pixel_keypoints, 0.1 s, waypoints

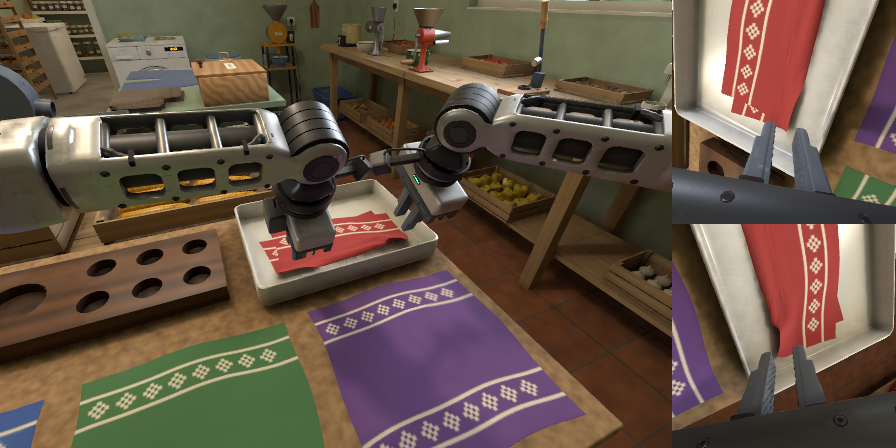R 116 -12 545, -16 52 84, -35 -82 45, 19. L -60 31 485, -17 52 84, 35 83 -44, 19. Base. Head -12 35. Camera 1164, 0 -82 -57

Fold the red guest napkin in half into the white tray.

R597419504572499507563475502 L465458506462543507456514503 B500500500 E501500
